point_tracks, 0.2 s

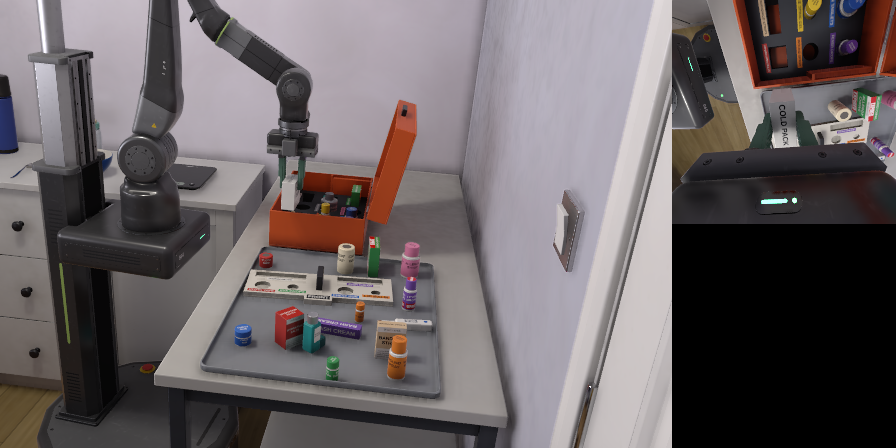R -104 -95 1529, -6 93 37, 99 10 -11, 31. Camera 1511, 6 -92 -38
0: (292.2, 132.0, 1.484)
1: (279.9, 181.3, 1.531)
2: (301.2, 183.4, 1.526)

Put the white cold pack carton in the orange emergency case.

0: (296.4, 126.3, 1.536)
1: (284.8, 174.1, 1.584)
2: (304.6, 176.0, 1.579)
